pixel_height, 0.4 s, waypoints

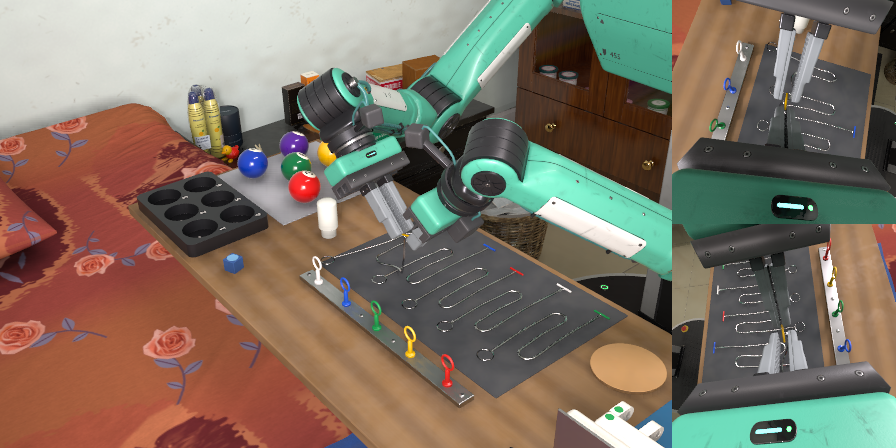R 55 573 938, 43 73 -53, -77 -1 -64, 12. L 79 577 910, -39 80 46, 76 0 65, 2. Camera 672, -3 51 86, 100 6 0

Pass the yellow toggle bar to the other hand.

R395223099500500500502 L421238097500499500498
